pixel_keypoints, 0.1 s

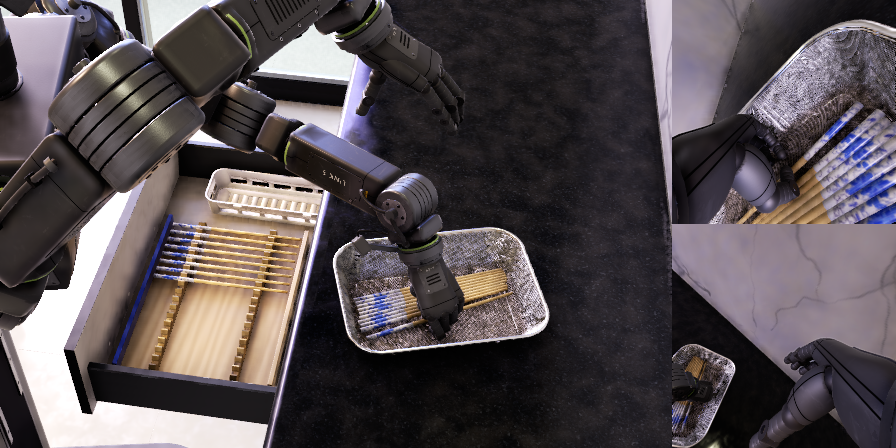R 79 -124 1108, -2 70 71, 99 10 -7, 81, tips 13 -10 103, 18 89 104, 3 90 105, -11 90 102, -24 88 86. L 140 149 1483, 9 59 80, -38 -72 58, 4, tips 14 -28 89, 15 -52 92, 5 -36 62, -8 -34 55, -18 -33 50. Base. Camera 1362, 1 -70 -71

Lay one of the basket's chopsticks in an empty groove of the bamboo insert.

R578195500 L602587497589648496598670494t500501501i500500500m500500500r500500501l500500500 B500500500
